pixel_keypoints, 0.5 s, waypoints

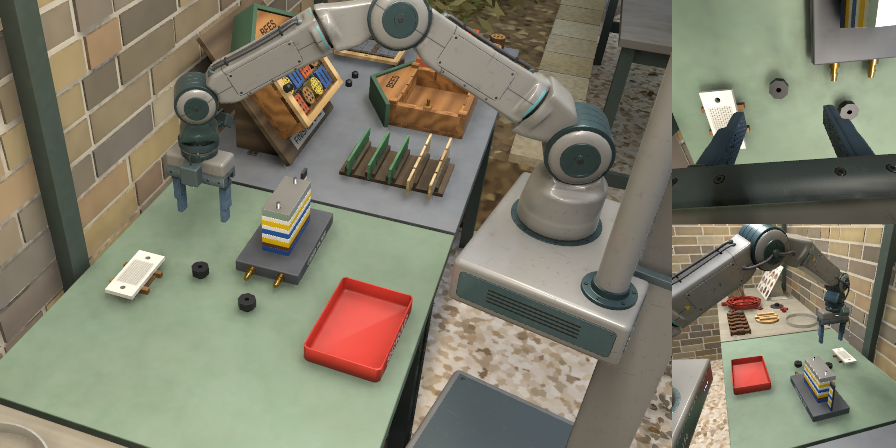R -242 -27 1342, -5 80 59, 95 23 -23, 75. Base. Camera 944, 5 -80 -60

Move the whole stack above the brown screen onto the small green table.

R427341531404419529451433530 B500500500
